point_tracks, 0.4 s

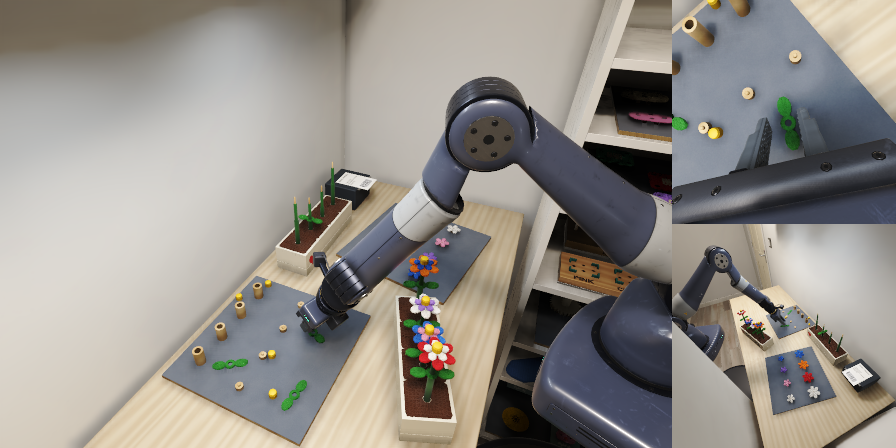R -49 209 894, -34 51 79, 74 -39 56, 32. Base. Camera 733, -1 -82 -57
0: (330.4, 299.9, 0.799)
1: (302.7, 326.3, 0.880)
2: (321.2, 313.8, 0.909)
base: (0.000, 0.000, 0.000)

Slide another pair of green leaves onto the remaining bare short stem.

0: (329.9, 301.8, 0.802)
1: (302.4, 327.9, 0.883)
2: (320.9, 315.5, 0.912)
base: (0.000, 0.000, 0.001)
